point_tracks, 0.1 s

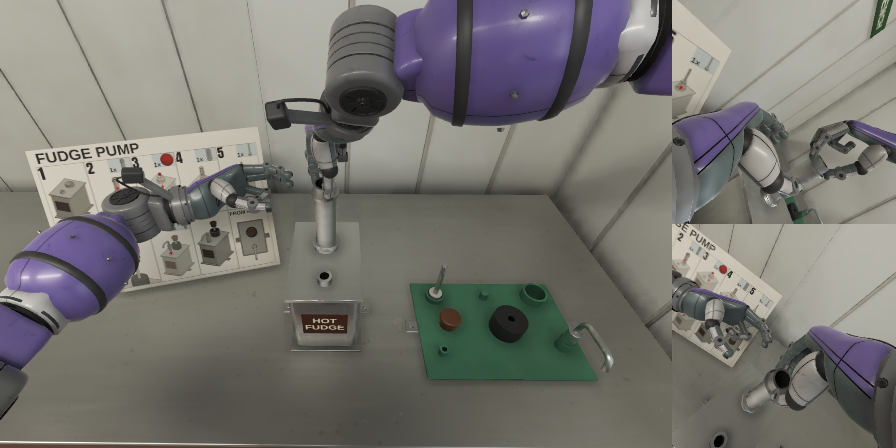R -17 -60 490, 0 74 68, -26 -65 71, 26, tips 15 26 124, 24 67 125, 6 67 125, -10 43 56. L -99 -53 531, 95 21 -22, -30 65 -70, 61, tips 15 -9 124, 24 -85 125, 6 -85 125, -10 -40 67. Base. Head -6 43. Camera 1416, 0 -73 -68
0: (321.8, 104.1, 0.409)
1: (327.6, 191.7, 0.474)
2: (320.3, 174.5, 0.506)
3: (0.015, 0.026, 0.124)
4: (0.024, 0.067, 0.125)
5: (0.006, 0.067, 0.125)
6: (-0.010, 0.043, 0.056)
10: (210.2, 177.5, 0.558)
11: (262.7, 205.9, 0.503)
12: (284.5, 176.8, 0.560)
13: (0.015, -0.009, 0.124)
14: (0.024, -0.085, 0.125)
15: (0.006, -0.085, 0.125)
16: (-0.010, -0.040, 0.067)
base: (0.000, 0.000, 0.000)
head: (-0.100, 0.750)

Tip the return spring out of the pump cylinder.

0: (321.1, 84.5, 0.392)
1: (326.0, 175.1, 0.463)
2: (321.0, 163.8, 0.484)
3: (0.017, 0.048, 0.117)
4: (0.022, 0.054, 0.122)
5: (0.006, 0.058, 0.121)
6: (-0.010, 0.042, 0.056)
10: (217.1, 178.9, 0.555)
11: (270.8, 207.7, 0.500)
12: (291.9, 178.1, 0.557)
14: (0.024, -0.086, 0.125)
16: (-0.010, -0.040, 0.066)
head: (-0.099, 0.753)
